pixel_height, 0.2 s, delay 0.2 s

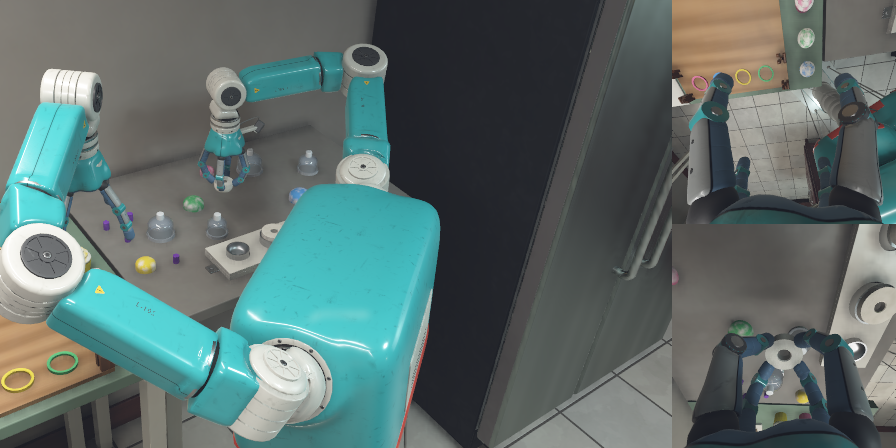R -155 912 1456, -1 100 0, -8 0 -100, 35, tips 0 -24 123, 24 0 123, 0 25 123, -25 0 123. L -316 722 998, 0 100 0, 27 0 96, 126, tips 0 73 123, 73 0 123, 0 -73 123, -73 0 123. Base. Camera 1023, 5 57 82, 100 -10 0

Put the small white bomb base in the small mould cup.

R205206100499498500485t500512495i483500493m500482493r516500494 L084221301 B500500500
